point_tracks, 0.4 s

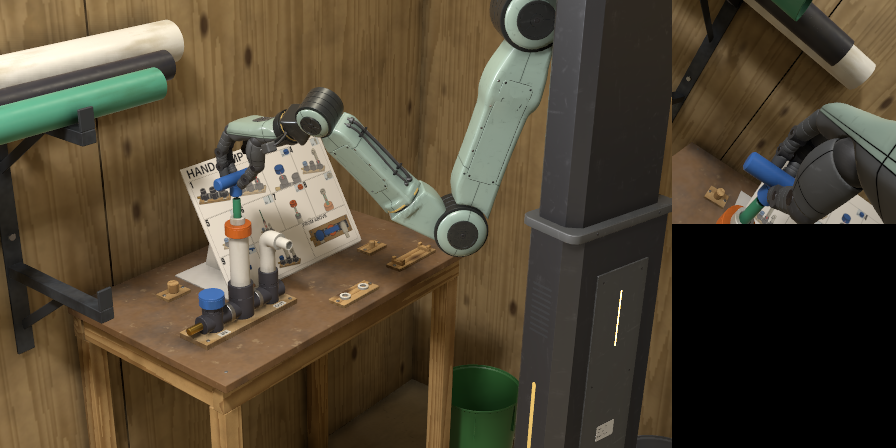R -194 -94 1991, -29 74 60, -70 -60 40, 19, tips 19 38 148, 31 75 149, 8 76 149, -14 52 68. Base. Camera 1801, 0 -92 -40
0: (250.0, 124.9, 1.919)
1: (241.8, 180.2, 1.984)
2: (228.7, 168.8, 1.999)
3: (0.019, 0.038, 0.148)
4: (0.031, 0.075, 0.149)
5: (0.008, 0.076, 0.149)
6: (-0.014, 0.052, 0.068)
base: (0.000, 0.000, 0.000)

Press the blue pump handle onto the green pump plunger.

0: (249.7, 130.4, 1.924)
1: (239.5, 183.4, 1.991)
2: (231.5, 176.4, 2.001)
3: (0.023, 0.069, 0.136)
4: (0.029, 0.060, 0.144)
5: (0.007, 0.061, 0.143)
6: (-0.014, 0.052, 0.067)
